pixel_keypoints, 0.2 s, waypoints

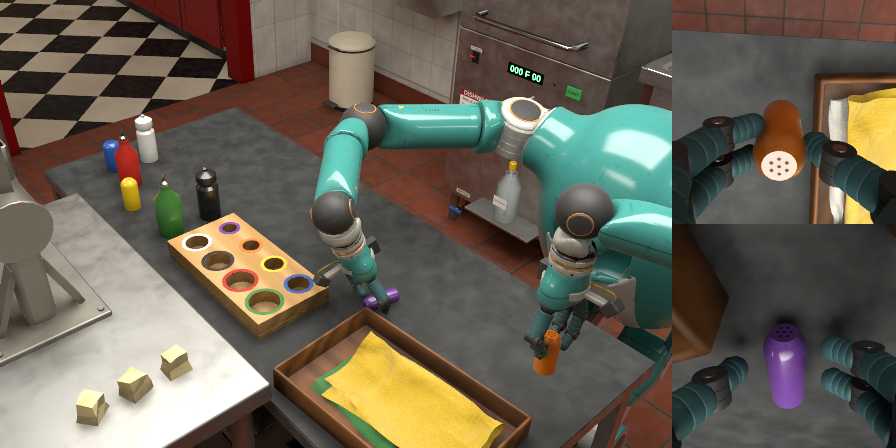R 72 135 1331, 33 65 68, -48 -51 71, 47, tips 0 -32 145, 12 31 147, -12 32 146. L 314 176 1054, -2 82 57, -76 36 -54, 24, tips 0 20 145, 12 -20 146, -12 -22 146. Base. Camera 902, 0 -82 -57

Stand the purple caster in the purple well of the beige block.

R519548502546623504529595500t500501500i500499500m500499500 L727581500705682504717669496t500491497i500508497m500509497 B500500500
